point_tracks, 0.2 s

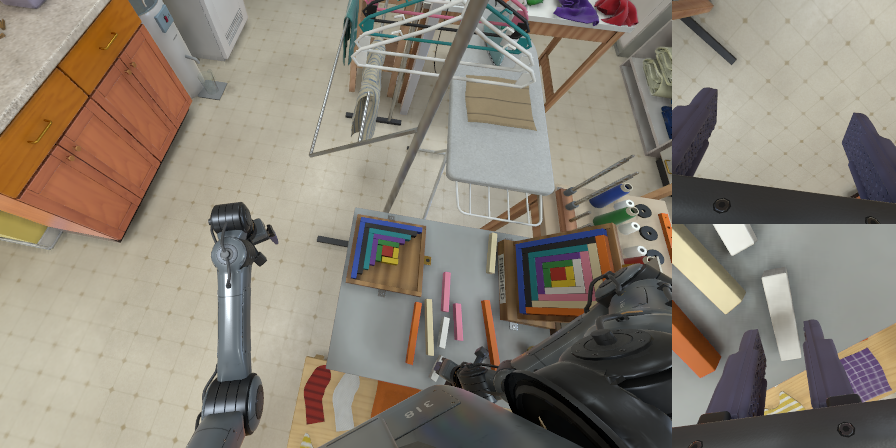R 334 456 803, 0 37 93, 83 52 -21, 30. L -229 65 763, 0 36 93, -91 38 -15, 94. Base. Camera 1863, 0 -36 -93
0: (460.3, 377.4, 0.691)
1: (435.5, 364.9, 0.808)
2: (450.4, 375.4, 0.798)
10: (243.7, 231.5, 0.651)
11: (238.3, 252.7, 0.755)
12: (275.4, 237.5, 0.772)
base: (0.000, 0.000, 0.000)

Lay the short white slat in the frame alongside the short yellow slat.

0: (458.7, 376.7, 0.700)
1: (434.4, 364.5, 0.817)
2: (449.1, 374.8, 0.807)
10: (243.6, 231.5, 0.651)
11: (238.2, 252.7, 0.755)
12: (275.3, 237.5, 0.771)
